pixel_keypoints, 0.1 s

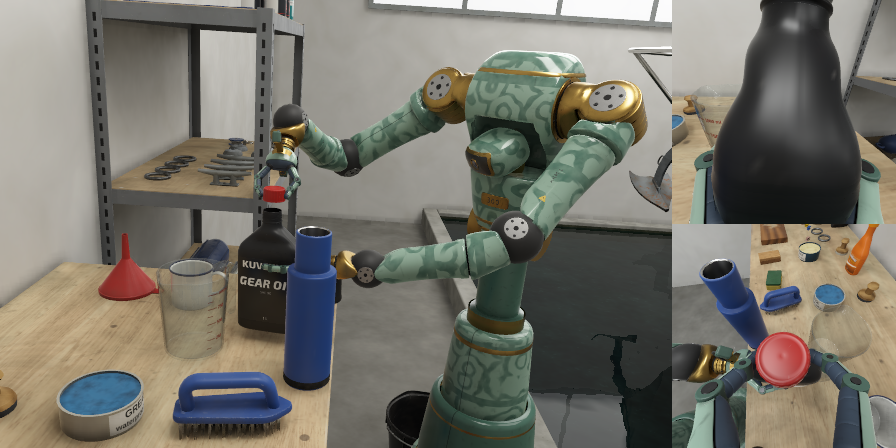R -109 -54 993, -13 83 -54, -99 -9 9, 34, tips 0 -23 97, 0 22 96. L -113 66 1009, -98 -7 19, 20 -28 94, 50, tips 0 30 97, 0 -30 98. Camera 520, 6 -95 -30

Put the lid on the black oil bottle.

R448381489448461489426458488t500510498i500487497 L502560500441545493432560507t500465487i500547475
